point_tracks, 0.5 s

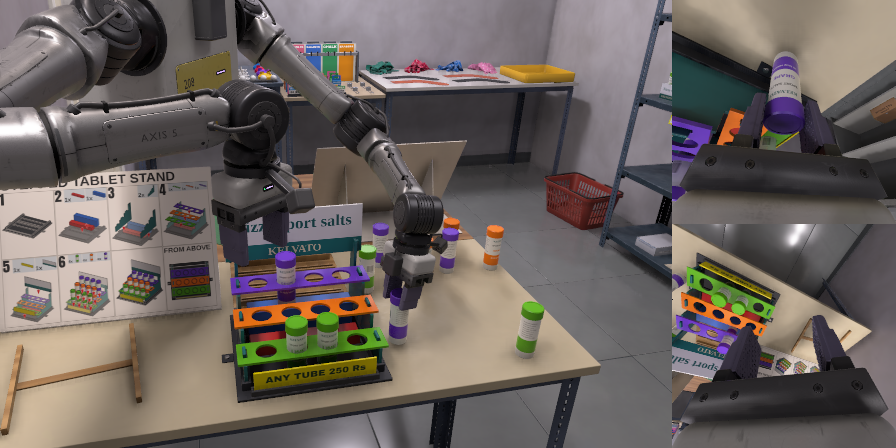R -106 26 731, -2 91 42, -63 32 -71, 60. L 125 142 1077, -15 93 33, 54 36 -76, 40. Base. Camera 695, 2 -91 -42
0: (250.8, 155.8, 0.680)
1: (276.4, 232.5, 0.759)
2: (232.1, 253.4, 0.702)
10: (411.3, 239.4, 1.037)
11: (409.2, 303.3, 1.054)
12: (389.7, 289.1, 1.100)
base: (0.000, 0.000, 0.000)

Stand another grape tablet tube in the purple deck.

0: (251.1, 155.7, 0.680)
1: (276.8, 232.4, 0.759)
2: (232.5, 253.3, 0.702)
10: (408.2, 185.0, 0.993)
11: (401.2, 251.6, 1.013)
12: (388.1, 239.2, 1.059)
